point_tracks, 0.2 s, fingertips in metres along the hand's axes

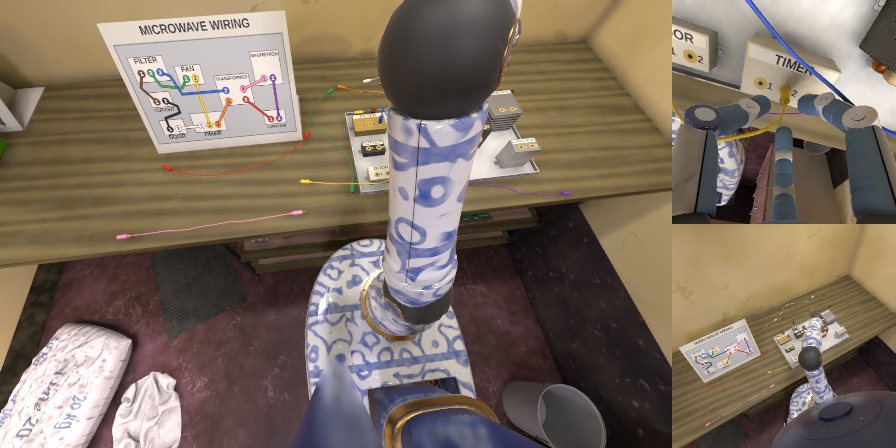R 254 -179 636, 0 49 87, 100 7 -4, 29, tips 0 -22 146, 20 11 147, -20 11 146. Base. Head -7 66. Camera 1455, 0 -41 -91
0: (458.2, 107.4, 0.532)
1: (427.9, 149.7, 0.637)
2: (448.2, 150.8, 0.635)
3 thumb: (0.000, -0.022, 0.146)
4 index: (0.020, 0.011, 0.147)
5 middle: (-0.020, 0.011, 0.146)
base: (0.000, 0.000, 0.000)
head: (-0.120, 1.149)

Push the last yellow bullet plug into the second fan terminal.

0: (462.8, 99.4, 0.513)
1: (430.5, 143.9, 0.619)
2: (451.5, 145.0, 0.617)
3 thumb: (0.000, -0.023, 0.146)
4 index: (0.020, 0.012, 0.146)
5 middle: (-0.020, 0.012, 0.147)
